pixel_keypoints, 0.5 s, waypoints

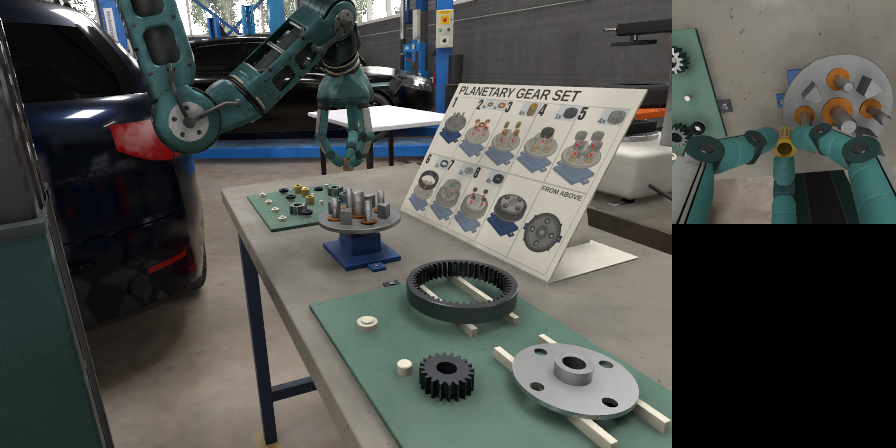R 22 -119 853, 5 94 33, -28 33 -90, 14, tips 0 -14 152, 13 8 152, -14 8 152. Base. Camera 318, -5 -94 -32

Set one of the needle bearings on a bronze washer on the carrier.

R526317379531430378528435390t500512494i485491491m515491491 B500500500
